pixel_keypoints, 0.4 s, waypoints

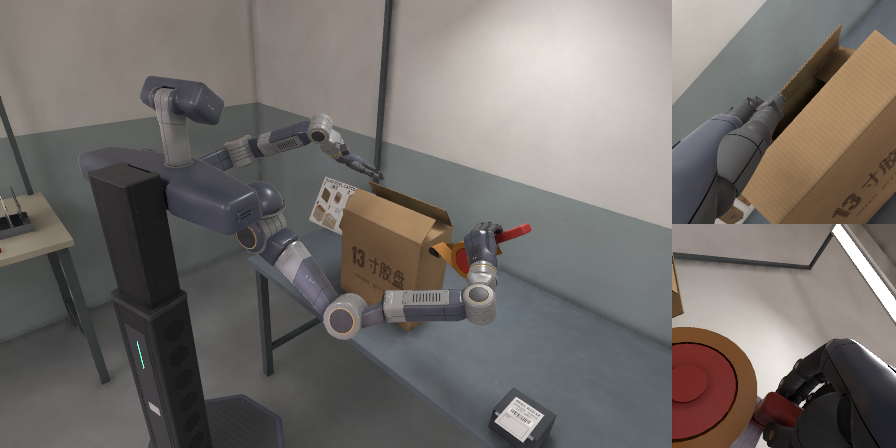R 395 43 1066, 69 -16 70, -40 -89 19, 16, tips 15 30 124, 20 61 125, 4 61 125, -12 60 122, -27 59 108. L 61 -116 1347, 0 88 48, -88 23 -41, 30, tips 55 -103 75, 27 -143 96, 4 -153 102, -18 -144 98, -40 -123 86. Base. Camera 996, 2 -89 -46

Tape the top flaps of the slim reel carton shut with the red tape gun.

R630537500653528502650517499t504531488i500486495m500494498r501495498l500500500 L519392501512448502523443499t501500500m500500500r500500500l500500500 B557484500
